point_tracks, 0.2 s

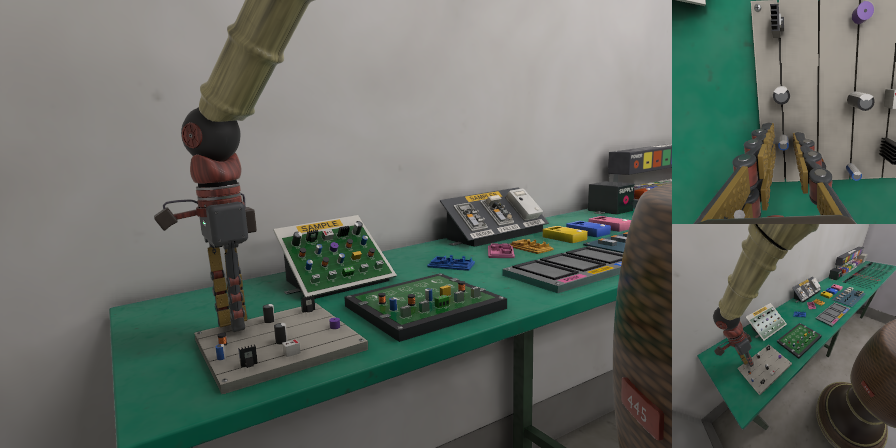R -158 141 730, 8 98 20, 45 14 -88, 21. Base. Camera 1111, -7 -98 -20
0: (223.9, 239.0, 0.707)
1: (230.1, 309.8, 0.749)
2: (236.9, 318.1, 0.712)
base: (0.000, 0.000, 0.000)

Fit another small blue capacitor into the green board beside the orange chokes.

0: (223.4, 239.5, 0.707)
1: (230.7, 311.5, 0.743)
2: (235.2, 317.0, 0.719)
